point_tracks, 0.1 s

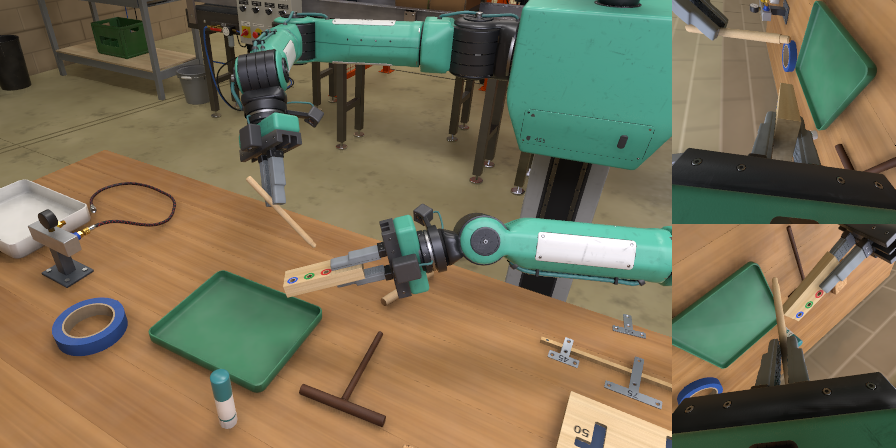R -96 -41 792, 12 98 -14, 65 -19 -74, 9. L 8 72 750, -96 24 12, 27 87 42, 20. Camera 618, -1 -83 -55
0: (266.3, 124.7, 0.809)
1: (269.2, 199.2, 0.803)
2: (279.3, 195.1, 0.782)
10: (419.2, 251.7, 0.736)
11: (343.9, 281.6, 0.758)
12: (336.9, 259.7, 0.741)

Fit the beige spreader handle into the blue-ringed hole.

0: (264.6, 122.0, 0.792)
1: (266.3, 196.8, 0.776)
2: (275.3, 193.6, 0.763)
10: (419.2, 251.6, 0.736)
11: (342.2, 276.3, 0.754)
12: (338.6, 264.9, 0.745)
